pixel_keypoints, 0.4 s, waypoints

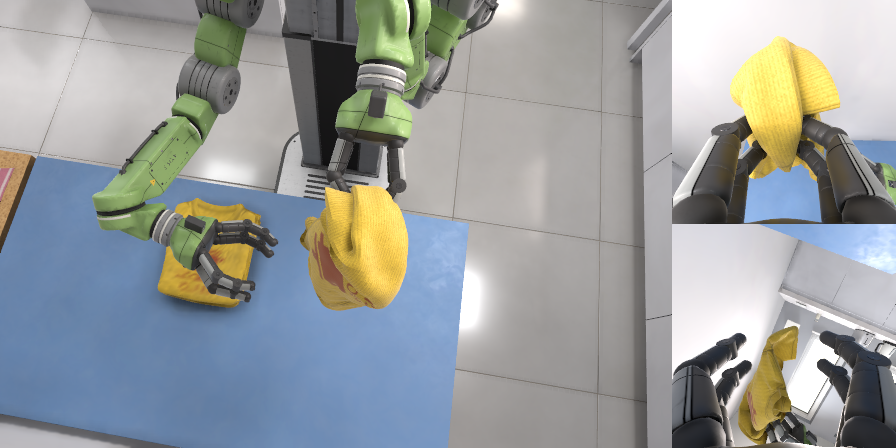R -136 74 865, 91 41 3, 29 -70 65, 82, tips 18 -50 147, 18 48 147, -18 48 147, -18 -48 147. L 30 -14 632, -16 99 5, -98 -16 6, 4, tips 18 6 147, 18 -14 148, -18 -10 147, -18 10 147. Base. Camera 2000, -1 -30 -95

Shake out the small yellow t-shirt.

R365546487419612459442546477t500499500i500502500m500502500r500498500 L538340500515480500530484500t500473484i500537478m500535478r500465478 B500500500
